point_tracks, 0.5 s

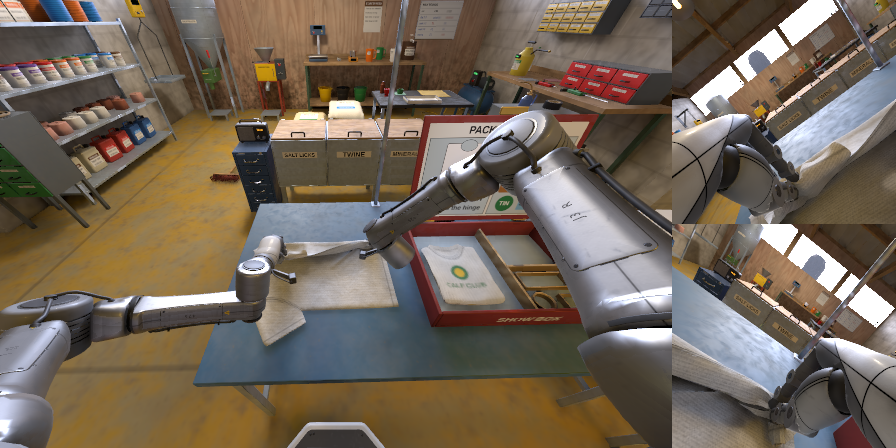R 139 72 833, -2 46 89, -2 -89 46, 0, tips 17 43 135, 25 54 136, 4 52 135, -11 51 132. L -184 104 757, -1 37 93, 3 93 -37, 0, tips 17 -42 134, 26 -55 136, 3 -51 135, -11 -49 131. Base. Head 0 42. Camera 648, 0 -74 -67
0: (378.7, 228.0, 0.727)
1: (372.6, 244.8, 0.829)
2: (372.1, 239.8, 0.838)
3: (0.017, 0.043, 0.135)
4: (0.025, 0.054, 0.136)
5: (0.004, 0.052, 0.135)
6: (-0.011, 0.051, 0.132)
10: (271.7, 243.6, 0.646)
11: (280.4, 256.6, 0.753)
12: (280.8, 250.8, 0.761)
13: (0.017, -0.042, 0.134)
14: (0.026, -0.055, 0.136)
15: (0.003, -0.051, 0.135)
16: (-0.011, -0.049, 0.131)
base: (0.000, 0.000, 0.000)
head: (-0.002, 0.733)

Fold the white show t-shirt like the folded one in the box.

0: (380.2, 229.9, 0.721)
1: (374.4, 245.6, 0.825)
2: (373.9, 240.5, 0.833)
3: (0.023, 0.084, 0.113)
4: (0.019, 0.030, 0.124)
5: (0.006, 0.040, 0.129)
6: (-0.011, 0.052, 0.132)
10: (272.0, 253.6, 0.653)
11: (280.8, 263.9, 0.763)
12: (281.2, 258.0, 0.769)
13: (0.022, -0.081, 0.114)
14: (0.019, -0.031, 0.124)
15: (0.006, -0.041, 0.128)
16: (-0.011, -0.052, 0.132)
